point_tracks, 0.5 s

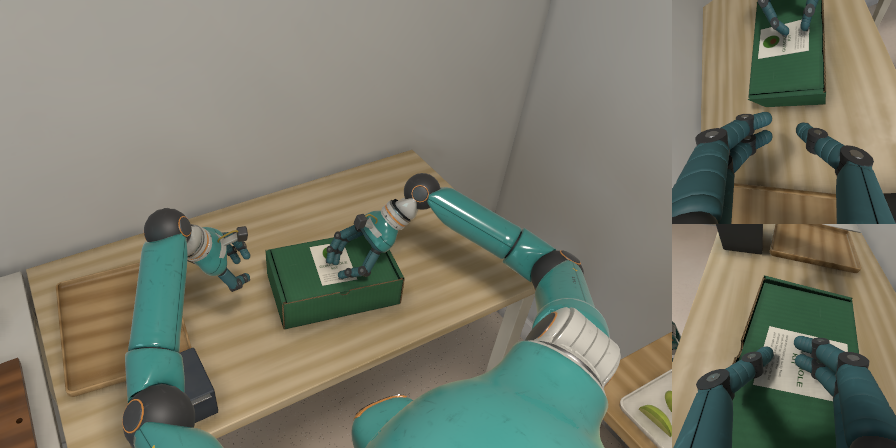R 8 87 1281, -70 65 31, -46 -73 50, 22, tips 0 -20 146, 12 19 147, -12 20 147. L -183 82 1184, 37 31 88, 25 88 -41, 26, tips 0 22 146, 12 -21 146, -12 -20 147. Base. Camera 1028, 3 -74 -67
0: (379.7, 227.7, 1.244)
1: (343.4, 272.4, 1.270)
2: (334.0, 256.9, 1.292)
3: (0.000, -0.020, 0.146)
4: (0.012, 0.019, 0.147)
5: (-0.012, 0.020, 0.147)
10: (206.2, 248.7, 1.079)
11: (242.8, 276.2, 1.175)
12: (238.5, 254.9, 1.194)
13: (0.000, 0.022, 0.146)
14: (0.012, -0.021, 0.146)
15: (-0.012, -0.020, 0.147)
base: (0.000, 0.000, 0.000)

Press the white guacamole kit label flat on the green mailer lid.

0: (391.8, 228.9, 1.256)
1: (355.6, 273.3, 1.283)
2: (346.1, 257.8, 1.304)
3: (0.000, -0.021, 0.146)
5: (-0.012, 0.019, 0.147)
10: (206.2, 248.3, 1.078)
11: (242.8, 275.8, 1.174)
12: (238.4, 254.5, 1.192)
13: (0.000, 0.021, 0.146)
14: (0.012, -0.020, 0.147)
15: (-0.012, -0.021, 0.147)
